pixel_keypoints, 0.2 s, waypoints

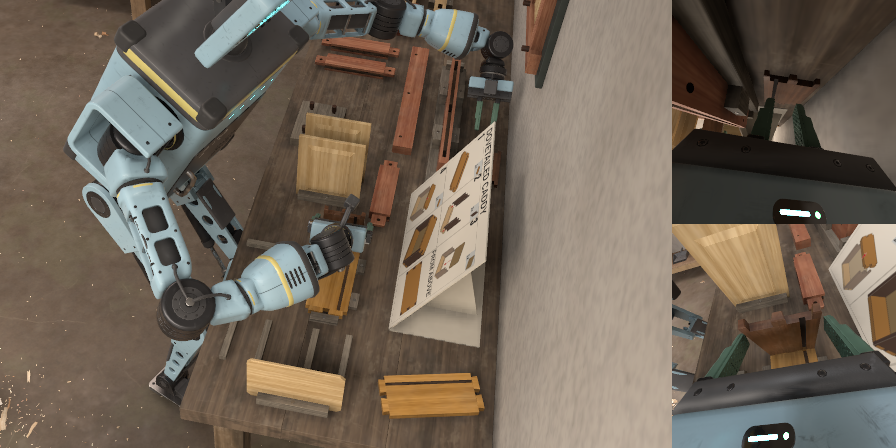R 16 -1 1795, 11 -24 96, 98 17 -7, 104. L 383 -251 2122, -15 99 1, 98 15 -15, 27. Base. Camera 1391, 7 -69 -72

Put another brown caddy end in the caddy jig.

R500517498479489498534503498 L653287501 B500500500
